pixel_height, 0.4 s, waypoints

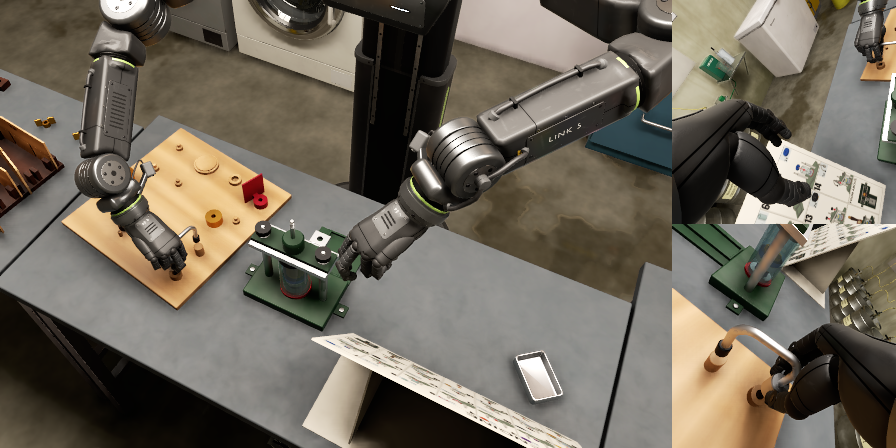R -282 918 586, 0 100 0, 80 0 -60, 14, tips 12 24 104, 20 50 106, 5 51 105, -8 34 51, -18 33 46. L 60 664 424, 0 100 0, 92 0 39, 50, tips 12 -8 104, 20 -70 106, 5 -71 105, -8 -34 56, -18 -33 50. Base. Camera 985, 2 81 59, 100 -2 0

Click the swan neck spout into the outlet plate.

R202224139500495500486t503525491i497486494m500489495r500500497l500500498 L371260321500500500499t500500500i500501500m500500500r500500500l500500500 B500500500
